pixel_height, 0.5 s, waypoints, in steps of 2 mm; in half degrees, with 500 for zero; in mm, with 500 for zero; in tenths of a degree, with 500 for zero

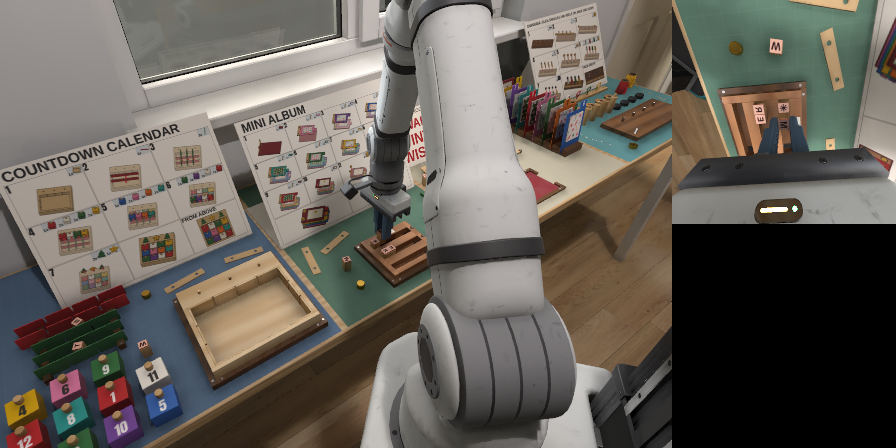R 87 615 691, 0 100 0, -56 0 83, 15. Base. Camera 1416, -2 65 76, 100 3 0

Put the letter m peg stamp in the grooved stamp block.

R381237390500500500492
